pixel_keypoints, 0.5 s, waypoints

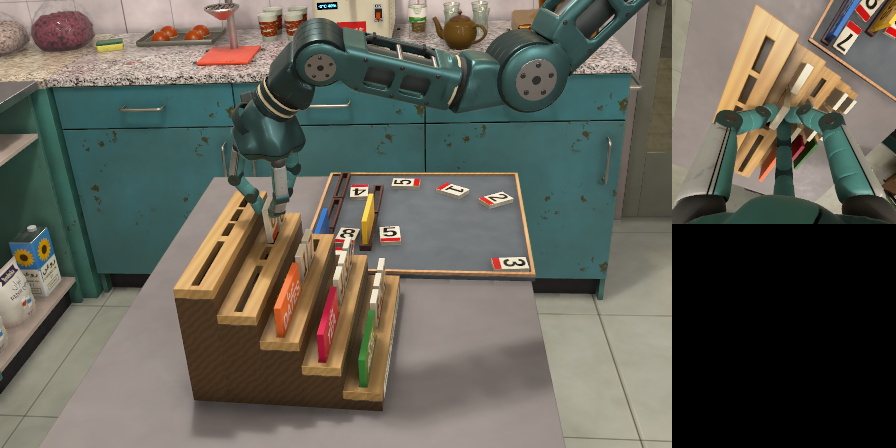R -90 -27 1048, 0 82 58, 99 8 -12, 6, tips 0 -16 153, 8 4 150, -8 4 150. Base. Camera 644, -6 -89 -46

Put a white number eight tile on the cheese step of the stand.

R432364503429476500443479501t500510496i493496496m506496496 B500500500
